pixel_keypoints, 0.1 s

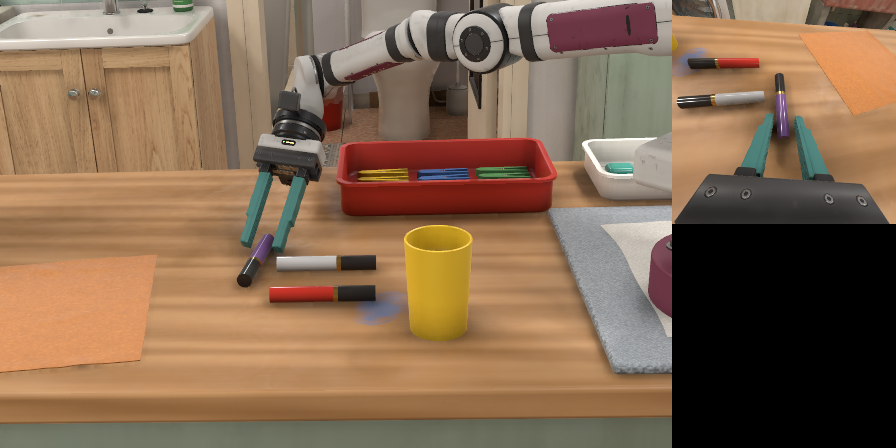R -88 18 1204, -25 87 -42, -95 -15 26, 30. Camera 490, -4 -92 -38

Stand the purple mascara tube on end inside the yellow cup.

R456397504449524504411515504
